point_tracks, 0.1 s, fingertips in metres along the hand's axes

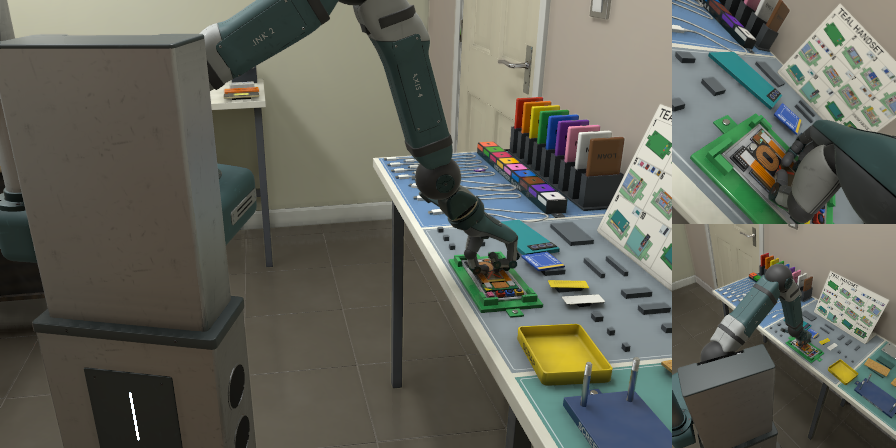R 286 95 1212, 3 92 39, 98 -10 16, 1, tips 18 35 106, 18 59 107, 6 44 74. Base. Camera 573, -3 -92 -38
0: (494.3, 214.1, 1.165)
1: (485.0, 275.1, 1.210)
2: (495.7, 273.8, 1.213)
3 thumb: (0.018, 0.035, 0.106)
4 index: (0.018, 0.059, 0.107)
5 middle: (0.006, 0.044, 0.074)
base: (0.000, 0.000, 0.000)

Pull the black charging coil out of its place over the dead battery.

0: (496.4, 212.0, 1.163)
1: (484.9, 273.4, 1.207)
2: (499.5, 271.6, 1.211)
3 thumb: (0.018, 0.031, 0.106)
4 index: (0.017, 0.065, 0.109)
5 middle: (0.006, 0.043, 0.074)
